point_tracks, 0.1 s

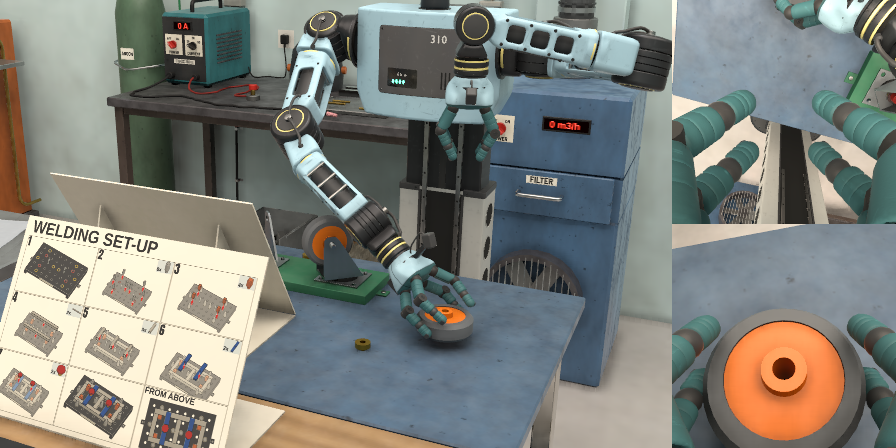R 197 159 1523, 63 72 -30, -64 25 -73, 74, tips 18 -45 131, 19 45 131, -19 55 129, -19 -55 129. L 232 -131 1547, -1 94 33, -99 -5 12, 32, tips 19 24 131, 19 -24 131, -19 -24 131, -19 24 131. Base. Camera 1495, 1 -95 -33
0: (403.1, 263.9, 1.559)
1: (462.0, 305.5, 1.557)
2: (432.9, 323.0, 1.488)
3: (0.018, -0.045, 0.131)
4: (0.019, 0.045, 0.131)
5: (-0.019, 0.055, 0.129)
6: (-0.019, -0.055, 0.129)
10: (469.3, 82.3, 1.507)
11: (450.5, 149.0, 1.550)
12: (480.2, 150.2, 1.544)
13: (0.019, 0.024, 0.131)
14: (0.019, -0.024, 0.131)
15: (-0.019, -0.024, 0.131)
16: (-0.019, 0.024, 0.131)
base: (0.000, 0.000, 0.000)

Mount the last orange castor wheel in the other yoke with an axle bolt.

0: (390.8, 247.5, 1.552)
1: (449.1, 289.8, 1.555)
2: (418.2, 309.5, 1.489)
3: (0.018, -0.046, 0.131)
4: (0.019, 0.046, 0.131)
5: (-0.019, 0.020, 0.128)
6: (-0.019, -0.019, 0.128)
10: (469.2, 82.3, 1.507)
11: (450.5, 149.1, 1.550)
12: (480.1, 150.2, 1.544)
15: (-0.019, -0.024, 0.132)
16: (-0.019, 0.024, 0.132)
